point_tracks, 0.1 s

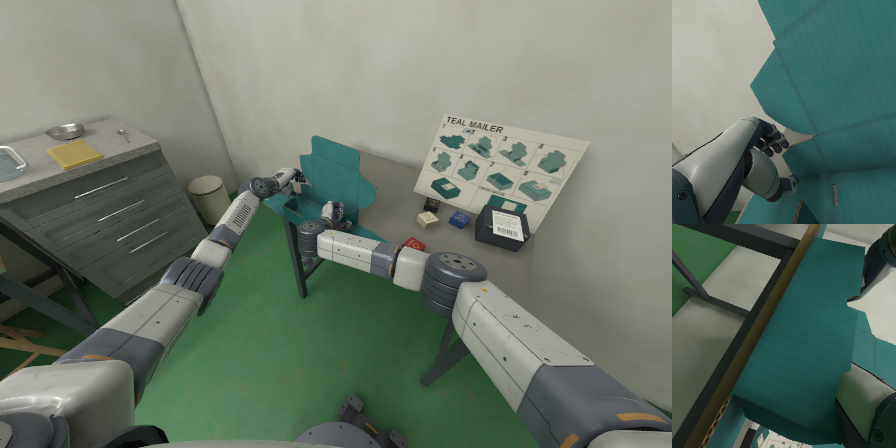R 40 -18 753, 81 -3 59, -49 -59 64, 0, tips 17 36 106, 20 50 107, 6 46 62, -10 43 56, -22 41 51. L -138 -142 865, 37 28 89, -22 95 -20, 42, tips 15 -19 124, 21 -76 125, 4 -76 125, -12 -76 122, -28 -78 109. Base. Head 6 44. Camera 1341, 0 -73 -69
0: (316.4, 218.4, 0.682)
1: (348.6, 219.5, 0.746)
2: (345.5, 216.0, 0.759)
3: (0.017, 0.036, 0.106)
4: (0.020, 0.050, 0.107)
5: (0.006, 0.046, 0.062)
6: (-0.010, 0.043, 0.056)
7: (-0.022, 0.041, 0.051)
10: (281.1, 171.3, 0.758)
11: (297.3, 193.7, 0.858)
12: (301.4, 178.9, 0.871)
13: (0.015, -0.019, 0.124)
14: (0.021, -0.076, 0.125)
15: (0.004, -0.076, 0.125)
16: (-0.012, -0.076, 0.122)
17: (-0.028, -0.078, 0.109)
base: (0.000, 0.000, 0.000)
head: (0.111, 0.761)

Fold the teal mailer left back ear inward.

0: (318.1, 221.5, 0.698)
1: (350.3, 221.3, 0.757)
2: (347.3, 217.8, 0.770)
3: (0.020, 0.055, 0.094)
4: (0.024, 0.034, 0.095)
5: (0.007, 0.045, 0.062)
7: (-0.021, 0.041, 0.052)
10: (282.6, 175.6, 0.769)
11: (298.2, 197.5, 0.869)
12: (302.3, 182.8, 0.882)
13: (0.015, -0.018, 0.124)
head: (0.112, 0.760)
